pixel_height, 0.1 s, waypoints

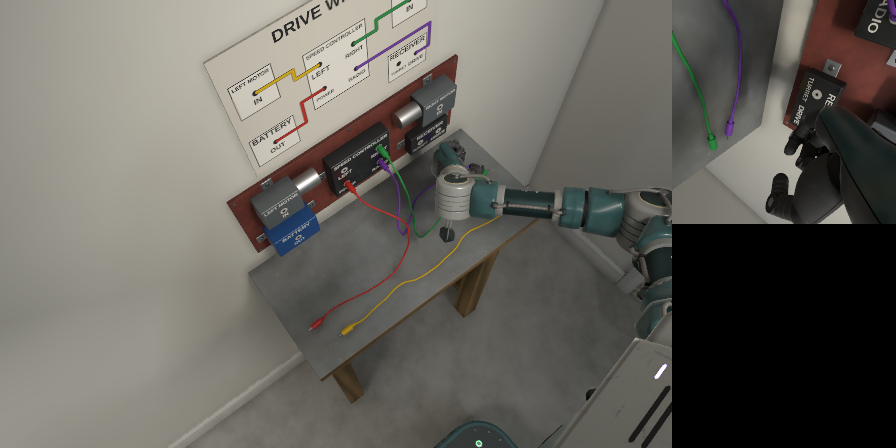R 182 979 637, 70 48 54, -70 31 64, 11, tips 17 28 106, 18 66 107, 7 43 74, -10 40 66, -21 39 59. Base. Camera 1112, -10 89 45, 99 12 0

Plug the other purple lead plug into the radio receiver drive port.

R471161068507539518501t500499500i499500500m500500500r500500499l500500500 B500499500
